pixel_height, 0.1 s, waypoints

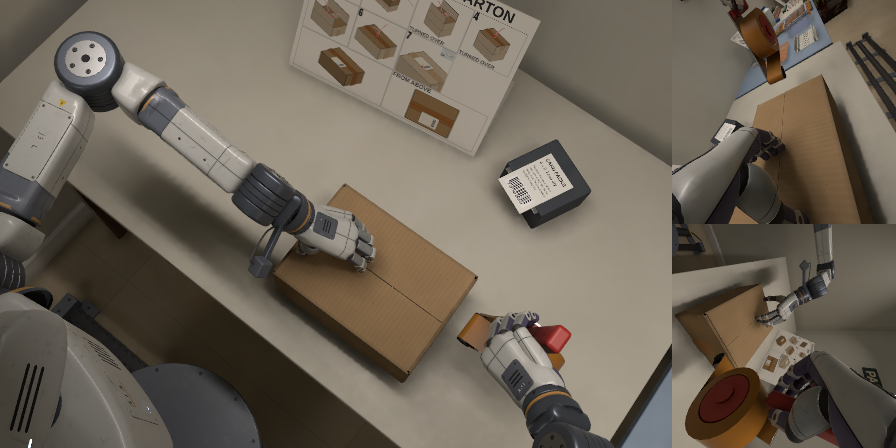R 258 1001 181, 43 73 54, -79 2 61, 16, tips 16 27 124, 23 59 126, 4 57 125, -13 54 122, -28 54 109. L -2 1189 356, 1 100 0, -97 1 22, 87, tips 15 4 124, 21 -97 125, 4 -98 125, -13 -98 121, -28 -98 105. Base. Camera 1317, 0 94 33, 100 0 0

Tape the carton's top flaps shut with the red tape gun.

R514338275500500500485t498532487i497479491m501491496r501494498l500501500 L332257121500500501497t500496501i500500501m499498500r500500500l500500500 B500500500
